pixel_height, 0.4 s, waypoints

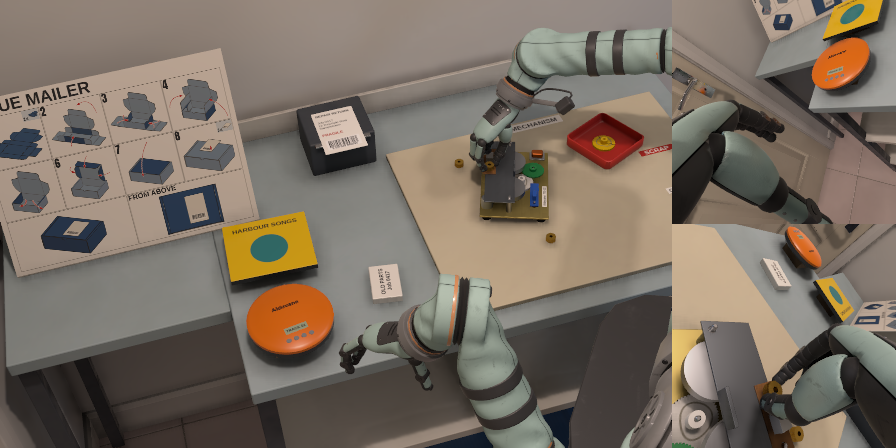R 168 1153 1251, 0 100 0, -88 0 -47, 3, tips 13 28 104, 13 51 105, 5 37 60. L -16 1028 740, 0 100 0, 92 0 -40, 81, tips 13 10 103, 18 -89 104, 3 -89 105. Base. Camera 1222, -6 71 70, 100 8 0

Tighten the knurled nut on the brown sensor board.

R490163068501579499497t501508498i501490497m500500497 L388372194500500500500 B500500500
